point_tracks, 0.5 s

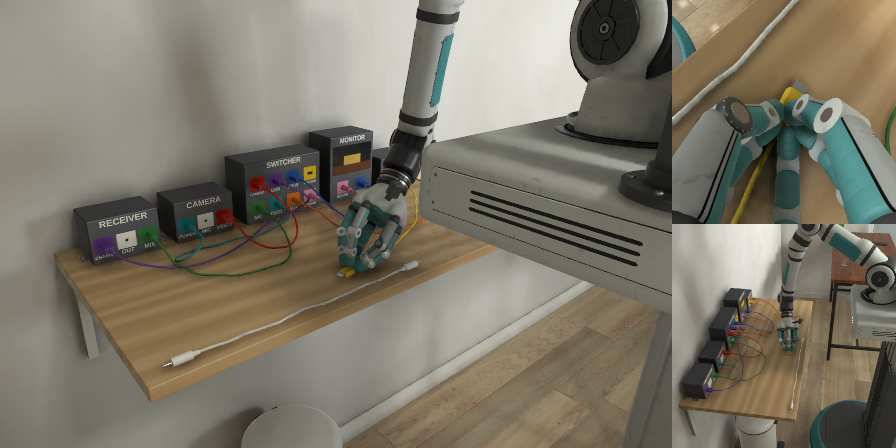R 33 66 897, -44 86 -25, -61 -9 79, 8, tips 0 -12 148, 11 -4 147, 9 11 148, -3 10 146, -8 -6 146. Base. Camera 1336, 1 -93 -38
0: (382.4, 202.7, 0.927)
1: (358.8, 261.9, 0.886)
2: (348.5, 259.5, 0.908)
3: (0.000, -0.012, 0.148)
4: (0.011, -0.004, 0.147)
5: (0.009, 0.011, 0.148)
6: (-0.003, 0.010, 0.146)
7: (-0.008, -0.006, 0.146)
base: (0.000, 0.000, 0.000)

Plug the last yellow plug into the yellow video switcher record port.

0: (382.7, 204.6, 0.928)
1: (357.7, 263.5, 0.891)
2: (350.4, 261.8, 0.906)
3: (0.000, -0.009, 0.145)
4: (-0.001, 0.000, 0.146)
5: (0.004, 0.006, 0.144)
6: (0.001, -0.001, 0.145)
7: (-0.003, -0.001, 0.145)
